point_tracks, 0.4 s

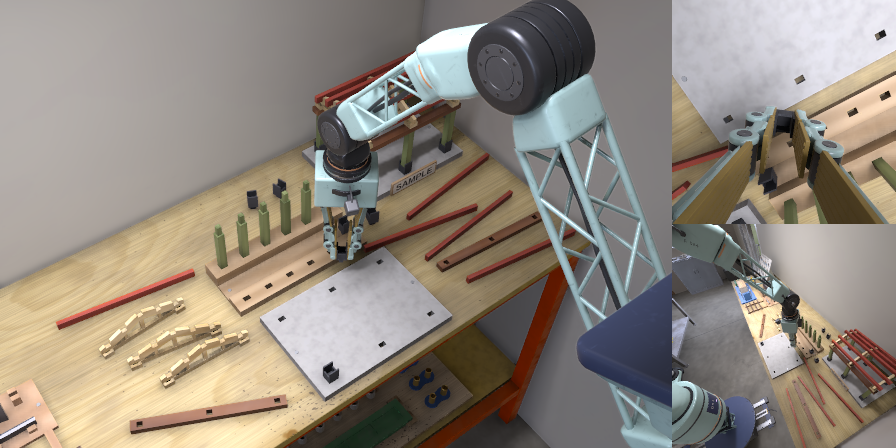R 13 47 1686, -3 66 75, -100 -2 -2, 21. Base. Camera 1379, 3 -66 -75
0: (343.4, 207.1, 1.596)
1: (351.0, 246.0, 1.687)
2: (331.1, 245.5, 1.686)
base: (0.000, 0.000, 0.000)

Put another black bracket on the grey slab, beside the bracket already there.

0: (357.8, 223.9, 1.550)
1: (359.5, 264.5, 1.638)
2: (350.0, 262.1, 1.642)
